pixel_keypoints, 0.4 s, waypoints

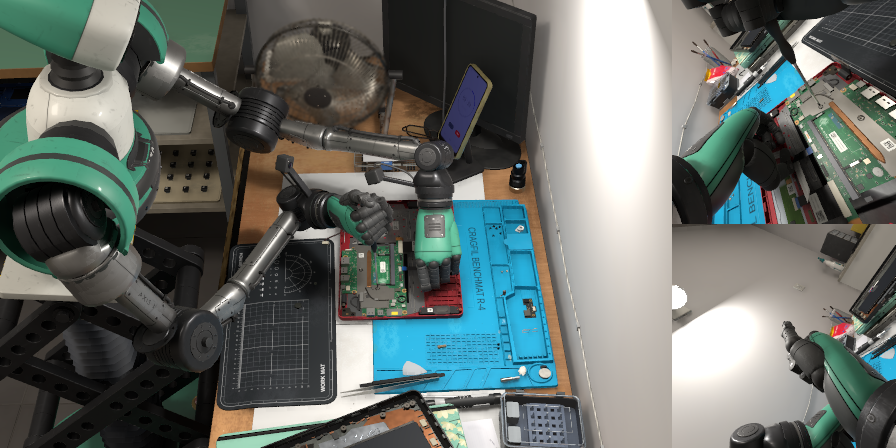R 105 -47 1551, 91 -35 -23, 1 57 -82, 0, tips 54 100 77, 23 46 56, 5 45 53, -12 42 46, -29 41 44. L 156 99 1698, 5 72 69, 3 -69 72, 1, tips 18 -35 106, 18 -59 107, 7 -44 74, -10 -40 65, -21 -39 59. Base. Camera 1246, -6 -73 -68

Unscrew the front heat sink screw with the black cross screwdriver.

R498498499565449502566459502t501500500i499502499m500502499r500502499l500501500 L589514503588578504589596502i499497503m500500501r500500500l501501499 B500500500
